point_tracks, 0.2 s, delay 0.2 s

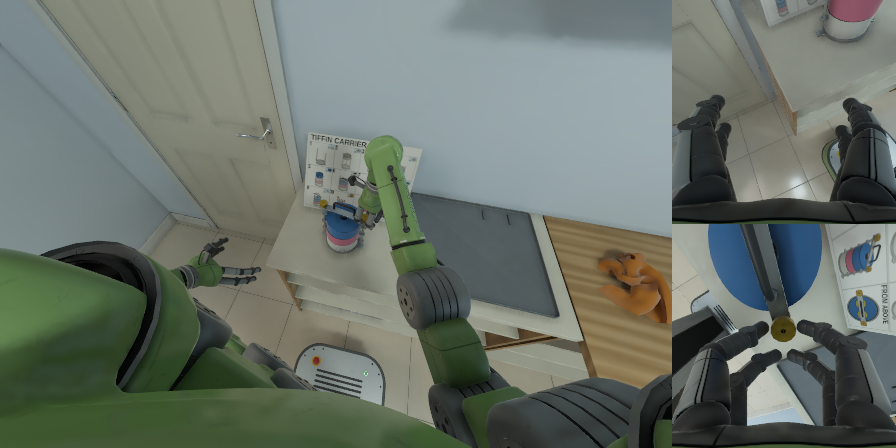R 107 -14 708, 0 56 83, 61 -66 45, 30, tips 18 -24 147, 18 22 146, -18 11 143, -18 -11 143. L -302 109 692, 39 -13 91, 78 58 -25, 126, tips 18 74 147, 18 -74 147, -18 -74 147, -18 74 147. Base. Camera 766, 0 -56 -83
0: (374.5, 193.2, 0.609)
1: (364.5, 223.9, 0.697)
2: (373.1, 213.6, 0.719)
3: (0.018, -0.024, 0.147)
4: (0.018, 0.022, 0.146)
5: (-0.018, 0.011, 0.143)
6: (-0.018, -0.011, 0.143)
10: (200.9, 270.8, 0.582)
11: (253.4, 273.3, 0.674)
12: (221.8, 243.9, 0.710)
13: (0.018, 0.074, 0.147)
14: (0.018, -0.074, 0.147)
15: (-0.018, -0.074, 0.147)
16: (-0.018, 0.074, 0.147)
base: (0.000, 0.000, 0.000)

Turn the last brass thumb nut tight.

0: (375.2, 188.5, 0.617)
1: (372.1, 220.1, 0.704)
2: (366.8, 208.8, 0.729)
3: (0.019, -0.020, 0.147)
4: (0.018, 0.020, 0.146)
5: (-0.018, 0.018, 0.147)
6: (-0.018, -0.018, 0.147)
10: (200.8, 270.7, 0.582)
11: (253.3, 273.2, 0.674)
12: (221.6, 243.8, 0.709)
